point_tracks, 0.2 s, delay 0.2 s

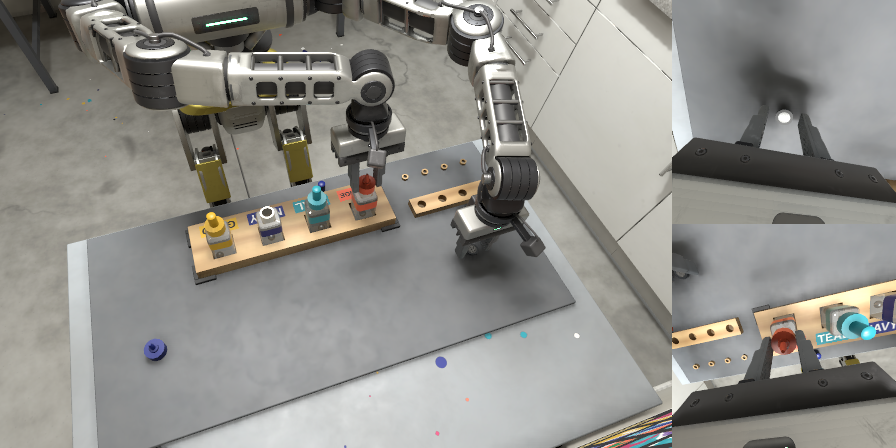R 53 -75 799, 2 62 78, -95 26 -18, 32. L 255 43 839, -1 52 85, -95 27 -18, 42. Base. Camera 763, 2 -53 -85
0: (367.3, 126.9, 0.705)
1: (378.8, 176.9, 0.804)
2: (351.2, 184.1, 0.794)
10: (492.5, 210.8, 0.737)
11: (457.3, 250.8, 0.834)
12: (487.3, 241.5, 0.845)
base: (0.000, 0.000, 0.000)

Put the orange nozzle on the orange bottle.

0: (367.4, 128.3, 0.706)
1: (381.6, 176.9, 0.806)
2: (348.3, 185.7, 0.795)
10: (492.7, 210.7, 0.737)
11: (462.7, 249.0, 0.835)
12: (481.6, 243.2, 0.842)
